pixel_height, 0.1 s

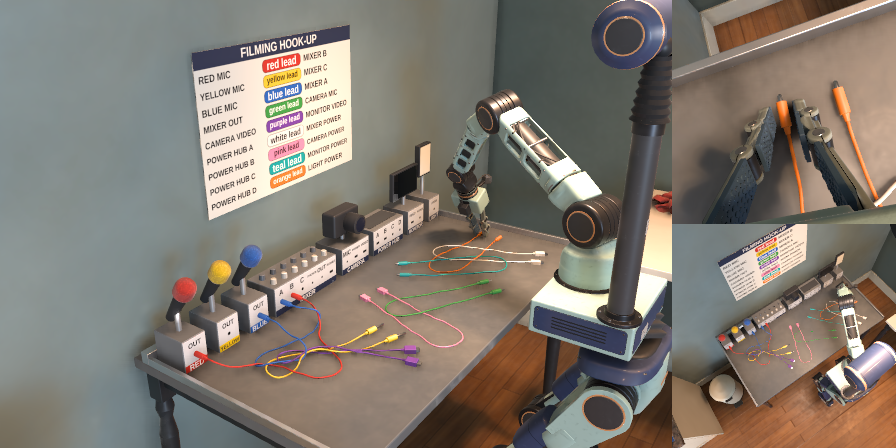R 446 874 2020, 33 86 38, 76 0 -65, 23. Base. Camera 899, -1 39 92, 100 3 0

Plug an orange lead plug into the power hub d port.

R479229023500500500477 B500500500
